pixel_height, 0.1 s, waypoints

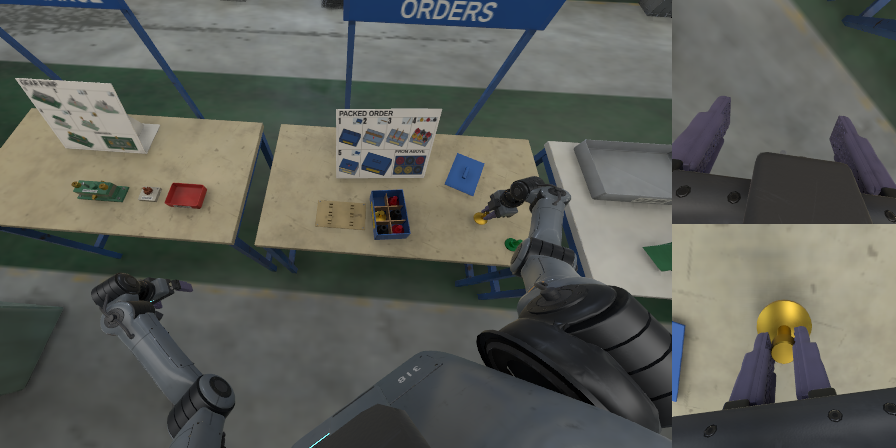R 625 848 373, 1 100 0, 5 0 -100, 21. L -547 790 48, 0 100 0, 86 0 51, 94. Base. Camera 925, 0 93 36, 100 0 0

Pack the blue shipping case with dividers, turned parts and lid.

R484206127499500501480 L172295135 B500500500
